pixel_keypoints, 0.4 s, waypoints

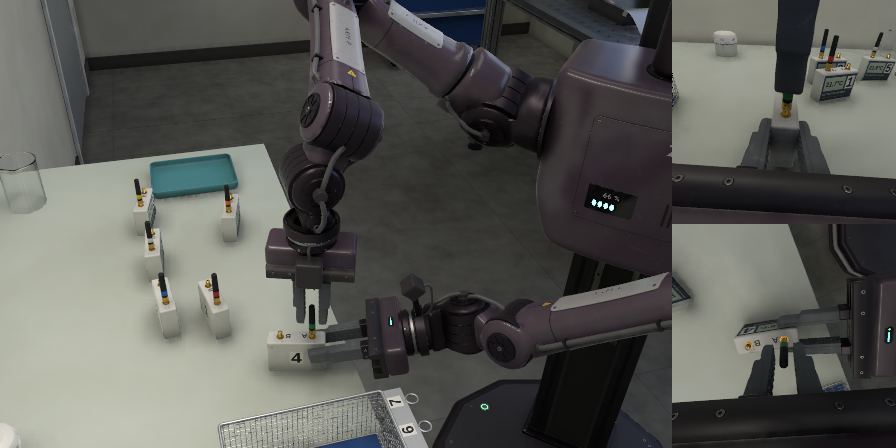R -32 119 884, -2 83 56, 100 5 -5, 18. L -25 170 918, -98 17 10, -1 -56 83, 24. Camera 692, 1 -83 -56

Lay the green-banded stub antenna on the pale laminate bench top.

R475522499471624506479637493 L566661500481672489481687511
